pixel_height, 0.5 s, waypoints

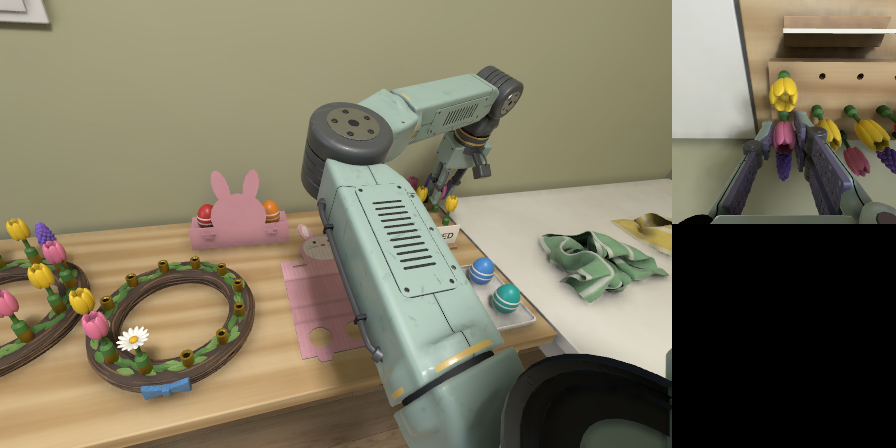R 269 374 679, -7 97 25, -96 0 -28, 24. Camera 455, 4 58 81, 100 -8 0

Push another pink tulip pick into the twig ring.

R442156172500500500497
